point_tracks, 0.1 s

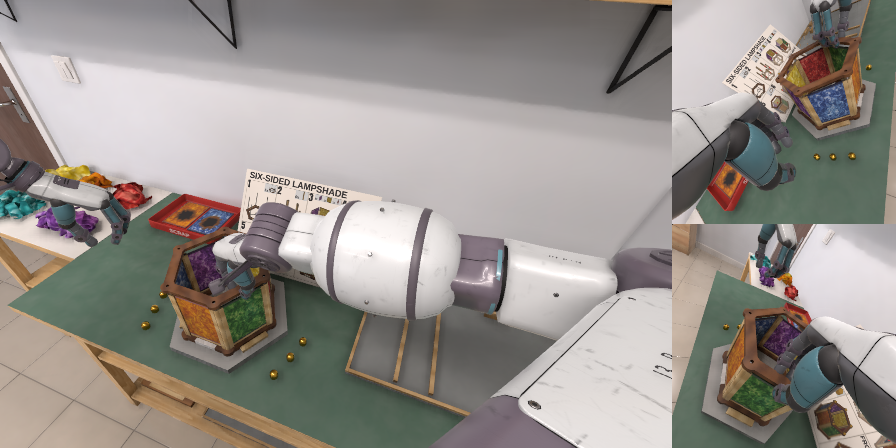R -203 130 654, -9 74 67, -67 -54 51, 14, tips 22 38 153, 34 73 155, 8 72 155. L -547 30 722, -4 79 61, -90 24 -37, 26, tips 22 -35 153, 34 -81 155, 9 -81 154. Base. Camera 723, 5 -79 -62
0: (231.6, 245.5, 0.574)
1: (243.7, 289.5, 0.646)
2: (235.5, 279.2, 0.663)
3: (0.022, 0.038, 0.153)
4: (0.034, 0.073, 0.155)
5: (0.008, 0.072, 0.155)
10: (78.2, 192.5, 0.648)
11: (90.3, 238.5, 0.713)
12: (113.5, 233.4, 0.730)
13: (0.022, -0.035, 0.153)
14: (0.034, -0.081, 0.155)
15: (0.009, -0.081, 0.154)
base: (0.000, 0.000, 0.000)

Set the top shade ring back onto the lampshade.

0: (232.1, 247.5, 0.577)
1: (242.3, 288.9, 0.652)
2: (237.4, 282.7, 0.662)
3: (0.024, 0.063, 0.145)
4: (0.032, 0.061, 0.150)
5: (0.008, 0.056, 0.147)
10: (78.2, 192.5, 0.648)
11: (90.3, 238.5, 0.713)
12: (113.6, 233.5, 0.730)
13: (0.022, -0.034, 0.153)
